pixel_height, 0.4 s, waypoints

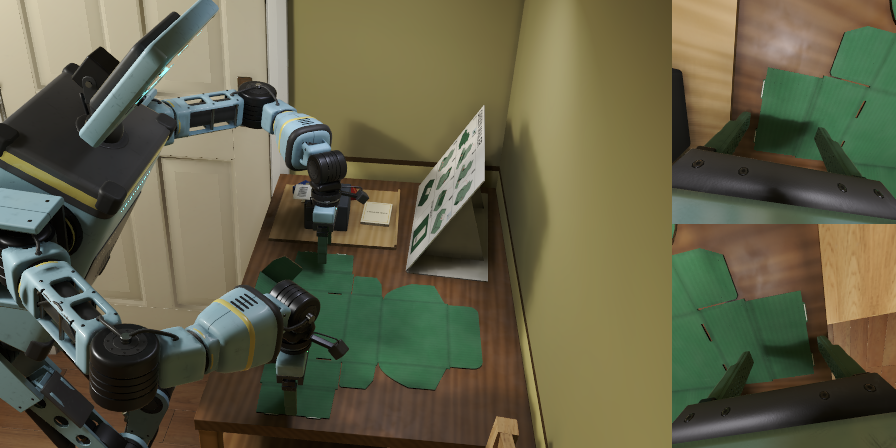R -56 1001 1028, 0 100 10, -10 10 -99, 90. L -7 1001 1491, -1 99 -10, -10 -10 -99, 90. Base. Camera 1041, 1 53 85, 100 -2 0

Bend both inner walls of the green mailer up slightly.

R294386040500500500500 L324248039500500500500 B500500500
